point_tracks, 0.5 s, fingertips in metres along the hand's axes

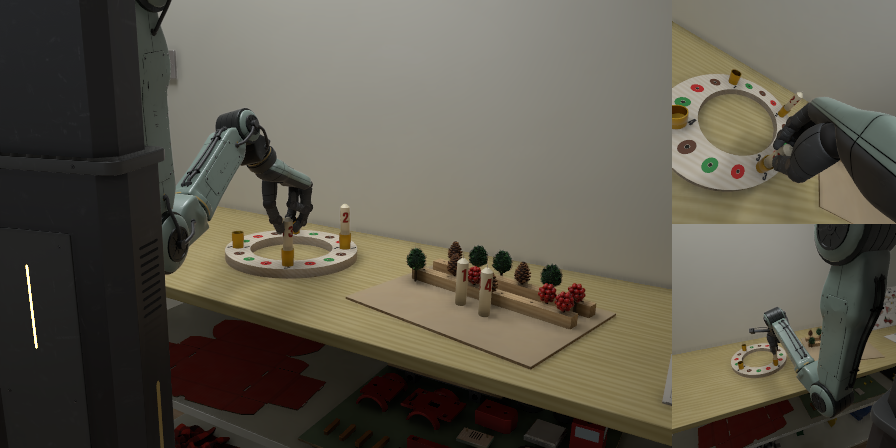R -109 2 1473, 2 96 29, 75 -20 63, 10, tips 20 40 148, 31 66 149, 8 72 149, -13 52 67. Base. Camera 506, 1 -96 -26
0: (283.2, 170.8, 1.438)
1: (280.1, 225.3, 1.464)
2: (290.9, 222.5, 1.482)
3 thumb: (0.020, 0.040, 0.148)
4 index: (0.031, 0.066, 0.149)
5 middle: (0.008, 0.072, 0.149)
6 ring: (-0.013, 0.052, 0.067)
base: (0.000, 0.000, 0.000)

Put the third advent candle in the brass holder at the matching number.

0: (283.2, 169.7, 1.438)
1: (281.7, 223.9, 1.465)
2: (288.9, 222.1, 1.478)
3 thumb: (0.021, 0.062, 0.140)
4 index: (0.029, 0.060, 0.146)
5 middle: (0.007, 0.058, 0.143)
